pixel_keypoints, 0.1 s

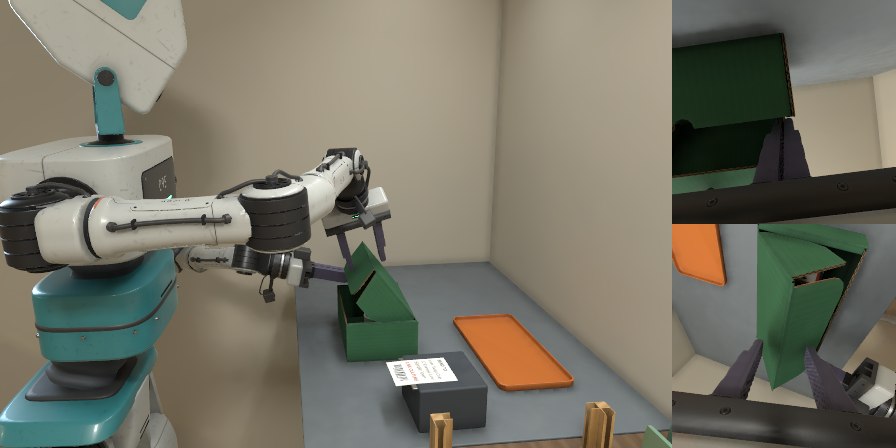R 62 72 1177, 19 68 71, -96 29 -2, 58. L 54 123 1282, 97 18 14, -10 -24 97, 2. Base. Camera 542, -2 -97 -25

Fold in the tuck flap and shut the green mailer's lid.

R530495502549551503517560501 L471565499522575502523581497 B500500500
